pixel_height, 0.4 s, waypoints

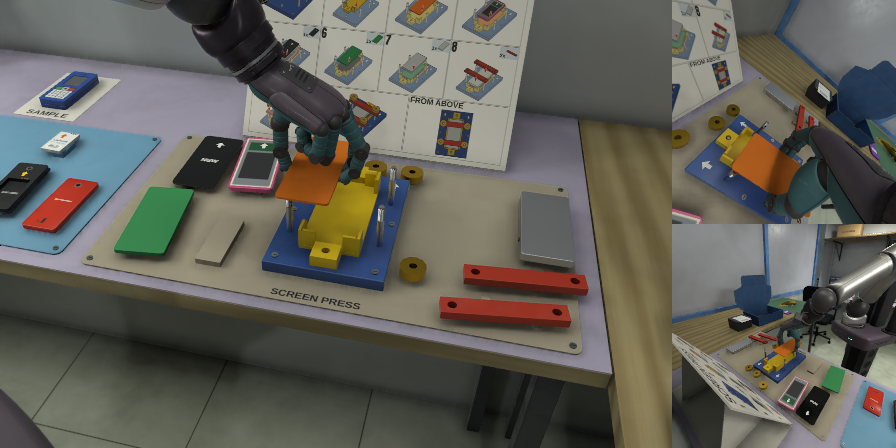R -17 404 622, 1 100 2, 98 -1 -22, 59, tips 15 9 125, 24 83 125, 6 83 126, -10 42 59, -22 41 54. Camera 503, 1 62 78, 100 -2 0

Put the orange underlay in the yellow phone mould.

R343186062501500500485t500506500i500498500m500496499r500500500l500500500
